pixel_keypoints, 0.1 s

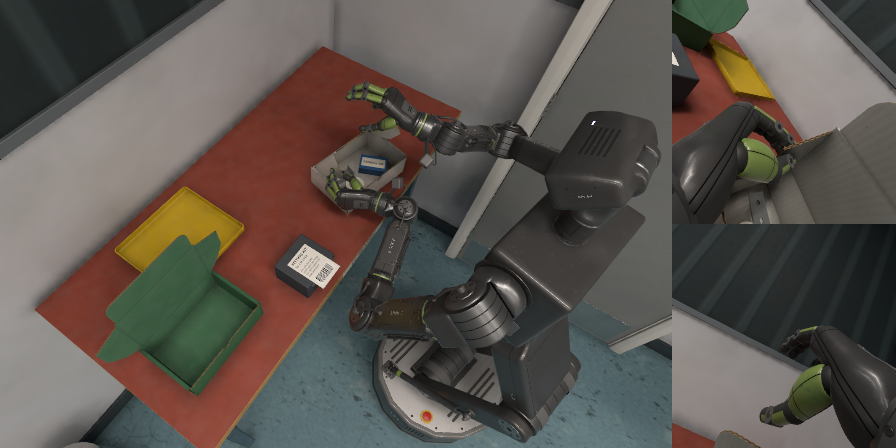R 54 -267 1026, -88 -4 48, -34 -66 -68, 79, tips 15 0 125, 23 94 125, 6 94 126, -10 40 66, -21 39 59. L -3 -140 1194, -48 -72 50, 88 -41 26, 0, tips 17 -39 124, 25 -51 125, 7 -53 124, -10 -43 56, -22 -42 51. Base. Camera 1969, 3 -51 -86

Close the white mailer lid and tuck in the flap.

R556337502513364501501313487t500500500i500500500m500500500r500500500l500500499 L520468501501422502495426502t498477489i494517491m499506497r500501500l501501500 B500500500
